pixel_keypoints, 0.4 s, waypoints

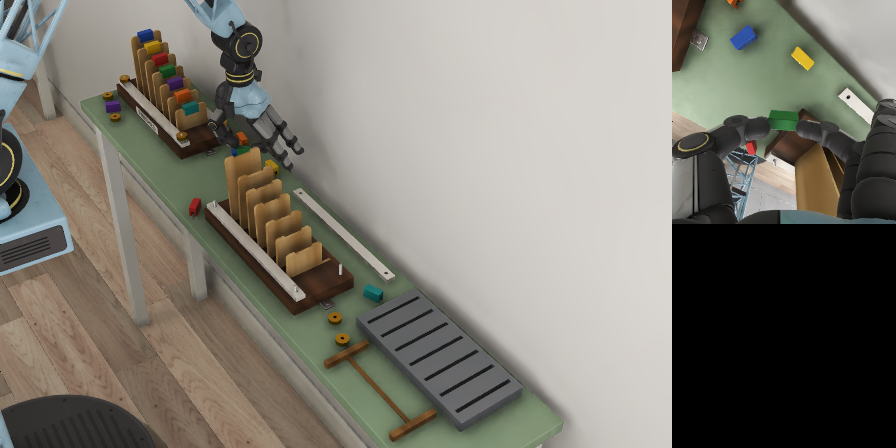R -203 -171 2058, 0 77 64, 94 22 -27, 29, tips 0 -28 158, 30 116 165, 0 24 160, -30 115 164. Base. Camera 1284, 0 -77 -63

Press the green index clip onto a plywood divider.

R411291450407363449422364454t500509497i500499500m500488496r500497502 B500500500
